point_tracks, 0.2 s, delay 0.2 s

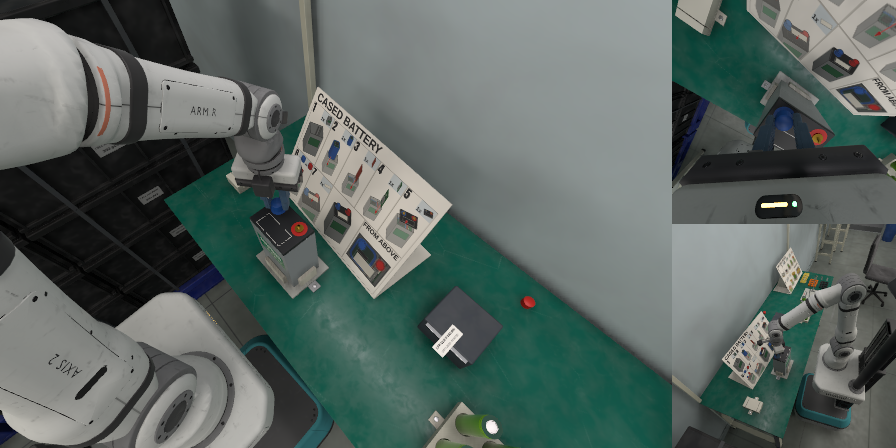R -119 -44 640, 0 52 86, 99 11 -7, 25. Base. Camera 1537, 0 -51 -86
0: (264.6, 160.6, 0.538)
1: (265.2, 200.1, 0.642)
2: (286.9, 202.5, 0.639)
base: (0.000, 0.000, 0.000)

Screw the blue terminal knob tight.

0: (264.7, 161.8, 0.540)
1: (261.3, 202.0, 0.643)
2: (290.7, 202.5, 0.642)
